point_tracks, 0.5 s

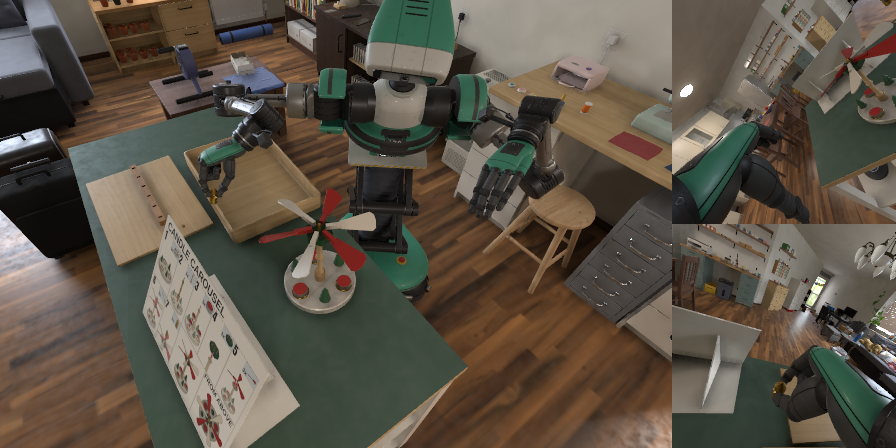R -294 -77 866, -23 86 46, -92 -3 -39, 1, tips 15 36 123, 16 59 125, 7 45 62, -10 43 56, -22 42 51. L 318 -42 755, -11 92 39, 69 -21 69, 96, tips 15 12 123, 21 -106 124, 4 -106 125, -13 -107 122, -28 -104 102. Base. Camera 834, 2 -67 -74
0: (217.0, 143.5, 0.811)
1: (217.8, 191.6, 0.870)
2: (208.8, 191.0, 0.862)
3: (0.015, 0.036, 0.123)
4: (0.016, 0.059, 0.125)
5: (0.007, 0.045, 0.062)
6: (-0.010, 0.043, 0.056)
7: (-0.022, 0.042, 0.051)
10: (502.4, 146.2, 0.708)
11: (496.6, 198.6, 0.795)
12: (474.3, 208.2, 0.715)
13: (0.015, 0.012, 0.123)
14: (0.021, -0.106, 0.124)
15: (0.004, -0.106, 0.125)
16: (-0.013, -0.107, 0.122)
17: (-0.028, -0.104, 0.102)
base: (0.000, 0.000, 0.000)

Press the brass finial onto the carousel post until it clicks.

0: (251.7, 136.7, 0.762)
1: (259.8, 188.7, 0.821)
2: (251.5, 190.3, 0.811)
3: (0.020, 0.065, 0.110)
4: (0.022, 0.029, 0.110)
7: (-0.021, 0.041, 0.052)
10: (502.5, 146.1, 0.708)
11: (496.7, 198.5, 0.795)
12: (474.3, 208.1, 0.715)
